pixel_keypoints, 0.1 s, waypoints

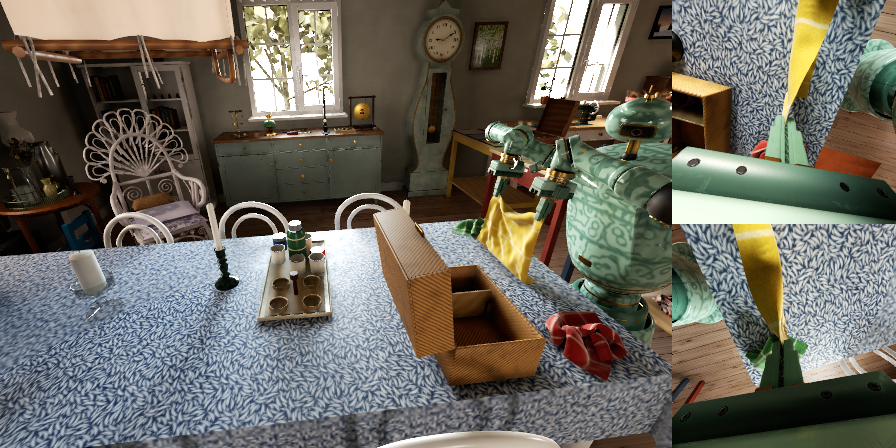R 619 -117 1211, -12 89 43, -99 -7 -14, 2. L 640 -22 992, -13 89 43, 99 8 14, 2. Base. Camera 683, -3 -90 -44

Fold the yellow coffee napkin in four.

R663417507656462508648462506 L708446510694499509690499510 B500500500
